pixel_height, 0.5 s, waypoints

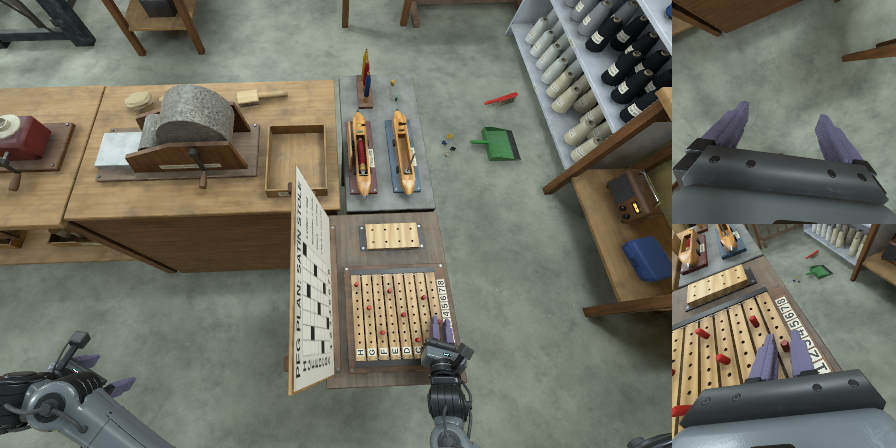R 277 846 55, 21 55 81, 97 0 -25, 21. L -516 764 -56, 3 99 11, 89 3 -45, 94. Base. Head -12 68. Camera 888, 0 93 37, 100 0 0

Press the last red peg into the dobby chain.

R444340093501500500539 L108372124 B500500501
